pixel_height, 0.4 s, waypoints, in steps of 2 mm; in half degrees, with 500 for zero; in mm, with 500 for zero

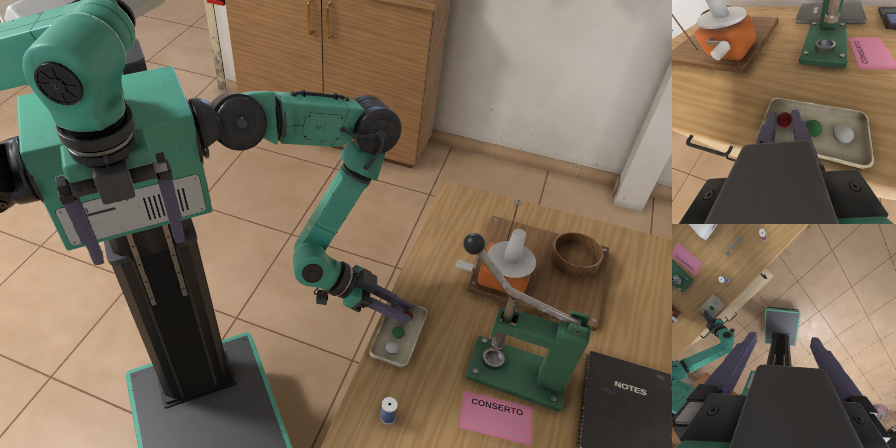R -229 503 466, 0 100 0, -93 0 -37, 80. L 137 1008 736, 83 56 -7, -9 0 -100, 22. Camera 1850, 0 71 70, 100 0 0

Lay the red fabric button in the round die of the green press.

R136240674500500500500 L407303436500500500478
